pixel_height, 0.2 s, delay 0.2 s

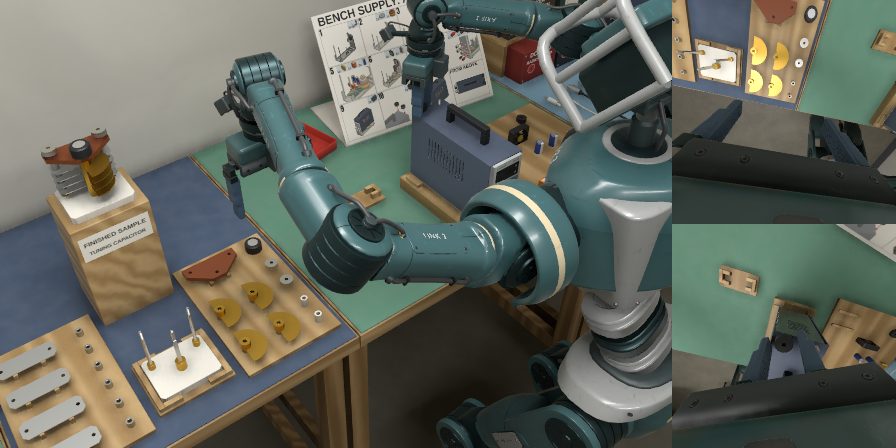R 135 807 1242, -1 100 -1, 43 1 90, 36. L -130 728 884, 0 100 0, 82 0 57, 110. Base. Camera 1001, -3 67 74, 100 4 0

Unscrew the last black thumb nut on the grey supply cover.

R421104194500526500500
